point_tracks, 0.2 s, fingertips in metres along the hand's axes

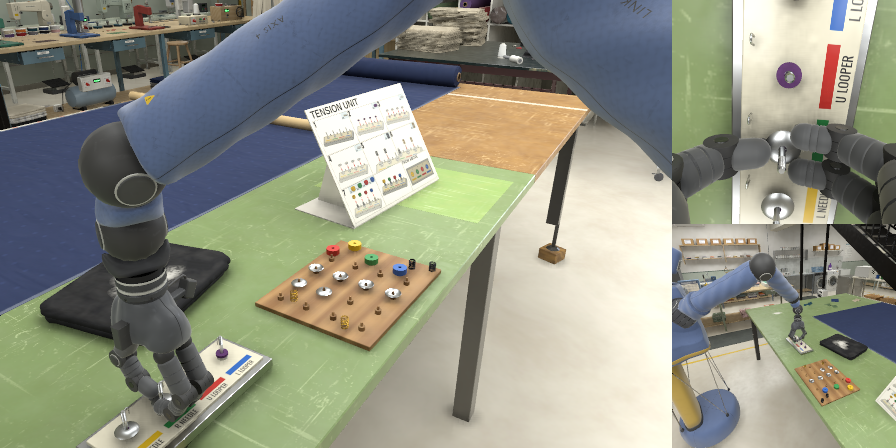R -237 242 746, 0 90 43, 86 22 -45, 14, tips 0 -22 159, 15 14 160, -15 14 160. Base. Camera 1422, 0 -90 -43
0: (149.5, 328.1, 0.695)
1: (153.6, 395.4, 0.754)
2: (171.3, 404.4, 0.739)
3 thumb: (0.000, -0.022, 0.159)
4 index: (0.015, 0.014, 0.160)
5 middle: (-0.015, 0.014, 0.160)
base: (0.000, 0.000, 0.000)

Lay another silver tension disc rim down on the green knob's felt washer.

0: (149.6, 328.0, 0.695)
1: (148.9, 393.0, 0.758)
2: (176.6, 406.9, 0.734)
3 thumb: (0.000, -0.029, 0.159)
4 index: (0.015, 0.027, 0.160)
5 middle: (-0.015, 0.027, 0.160)
